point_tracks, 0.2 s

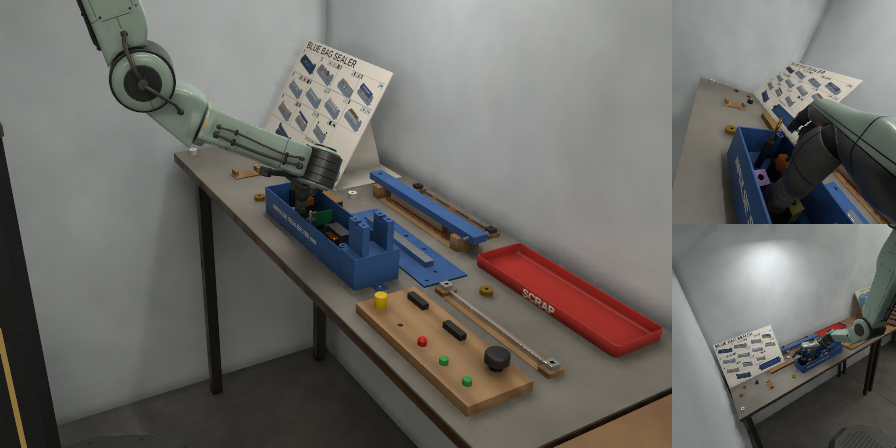R -65 -64 1561, -16 59 79, 17 -77 61, 80, tips 20 -10 147, 19 125 148, 8 53 90, -13 48 80. Base. Camera 671, 2 -90 -43
0: (312.2, 156.0, 1.466)
1: (300.1, 210.9, 1.530)
2: (309.0, 176.1, 1.592)
3: (0.020, -0.010, 0.147)
4: (0.019, 0.125, 0.148)
5: (0.008, 0.053, 0.090)
6: (-0.013, 0.048, 0.080)
base: (0.000, 0.000, 0.000)

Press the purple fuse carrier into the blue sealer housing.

0: (312.8, 156.3, 1.467)
1: (300.8, 210.7, 1.533)
2: (309.5, 176.3, 1.592)
3: (0.020, -0.008, 0.147)
5: (0.008, 0.052, 0.090)
